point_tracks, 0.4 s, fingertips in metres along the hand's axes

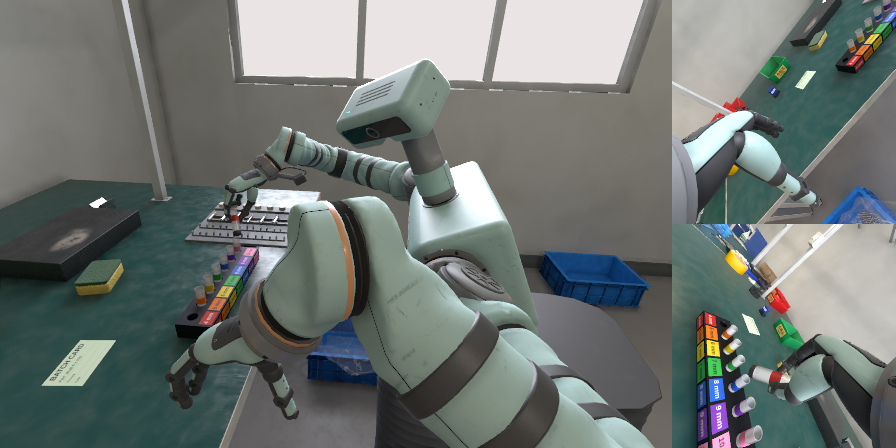R -225 -15 810, -30 91 30, -76 -4 -65, 5, tips 12 27 104, 13 51 105, 6 37 53. L -91 166 343, -1 90 44, 98 10 -17, 81, tips 13 10 103, 18 -89 104, 3 -90 105. Base. Camera 494, 1 -90 -44
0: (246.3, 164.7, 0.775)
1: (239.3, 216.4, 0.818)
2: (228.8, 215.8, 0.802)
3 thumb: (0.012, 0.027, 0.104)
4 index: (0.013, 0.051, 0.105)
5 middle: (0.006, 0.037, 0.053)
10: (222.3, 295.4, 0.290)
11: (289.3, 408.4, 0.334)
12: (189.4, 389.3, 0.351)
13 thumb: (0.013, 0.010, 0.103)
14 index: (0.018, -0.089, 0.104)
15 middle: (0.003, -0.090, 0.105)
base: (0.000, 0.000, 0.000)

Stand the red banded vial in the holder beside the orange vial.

0: (238.3, 182.2, 0.675)
1: (217.5, 229.5, 0.733)
2: (209.7, 230.9, 0.715)
3 thumb: (0.014, 0.042, 0.099)
4 index: (0.015, 0.037, 0.100)
10: (222.3, 295.6, 0.290)
11: (289.3, 408.5, 0.334)
12: (189.4, 389.3, 0.351)
